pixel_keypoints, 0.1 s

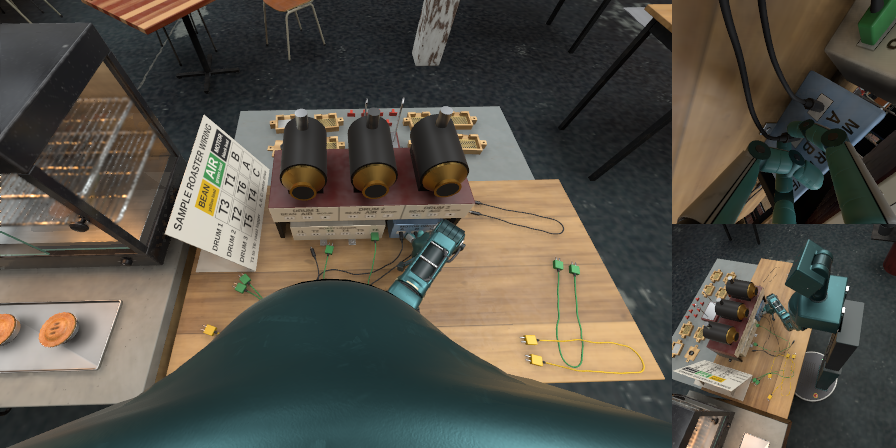R 262 51 904, -2 -21 98, -3 -98 -21, 21, tips 0 30 107, 12 7 153, -12 7 153. Base. Head -3 60. Camera 852, 0 -50 -87

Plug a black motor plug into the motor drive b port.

R592537500579526498579515502t500500500i485490491m515491492 B500500500
